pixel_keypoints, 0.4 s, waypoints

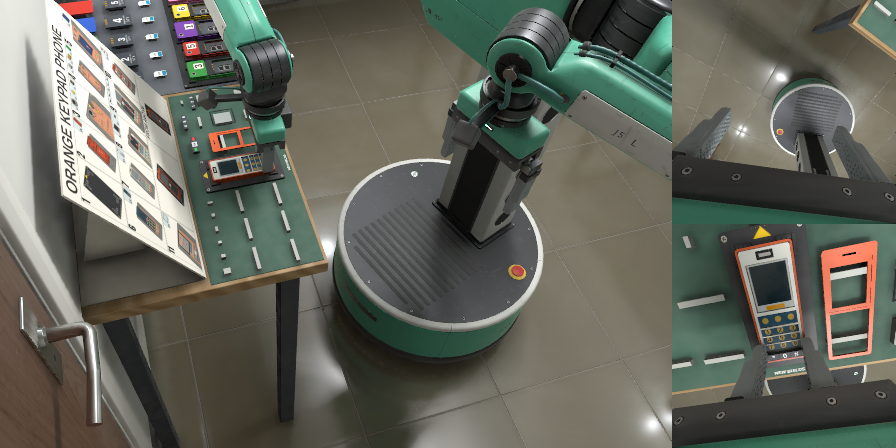R -129 -123 1150, -8 58 81, -30 -79 53, 37. L 194 -66 860, -7 59 81, -61 -67 43, 110. Base. Camera 893, 7 -59 -81

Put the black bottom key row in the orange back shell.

R427325500432417498423378501 L666329500 B500500500
